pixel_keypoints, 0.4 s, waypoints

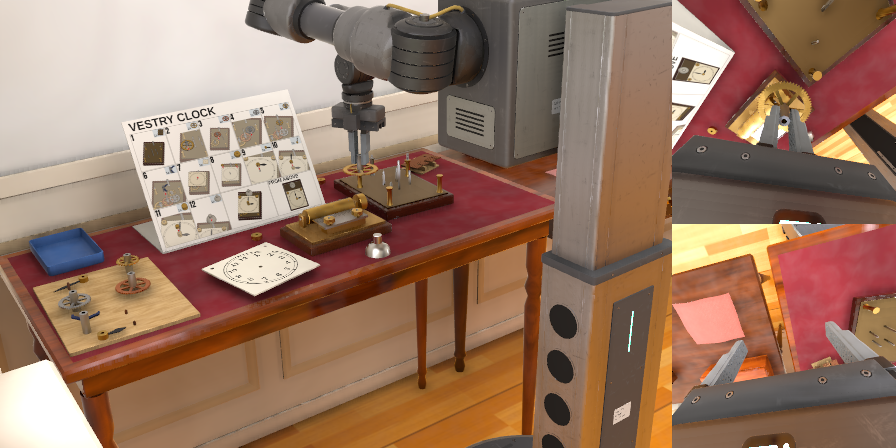R 456 -299 1941, 5 92 39, -83 26 -49, 110. L 54 -147 1826, 5 92 39, 89 14 -43, 14. Base. Camera 738, -5 -92 -39

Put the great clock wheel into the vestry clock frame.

R691237500 L552311537557387538549386534 B500500500
